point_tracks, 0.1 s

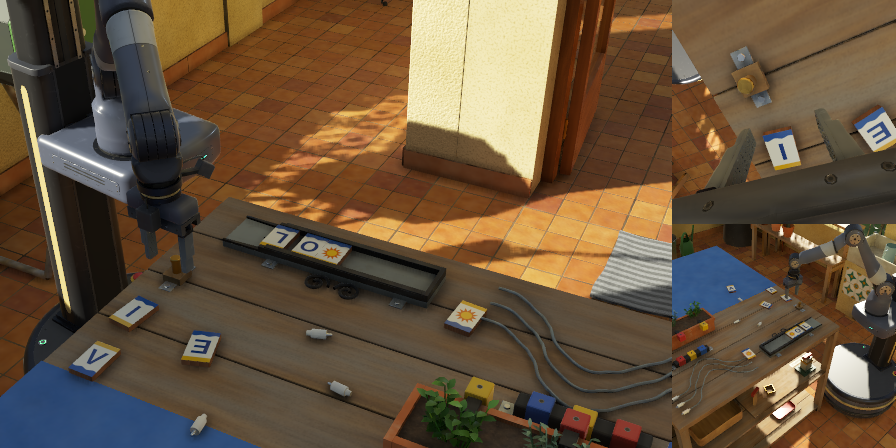R -273 54 1498, 0 83 55, 85 29 -44, 65. Base. Camera 962, 0 -83 -56
0: (160.3, 193.8, 1.431)
1: (148.3, 248.3, 1.516)
2: (188.5, 264.2, 1.479)
base: (0.000, 0.000, 0.000)

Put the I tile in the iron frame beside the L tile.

0: (133.5, 206.3, 1.408)
1: (123.1, 261.1, 1.492)
2: (162.7, 277.9, 1.454)
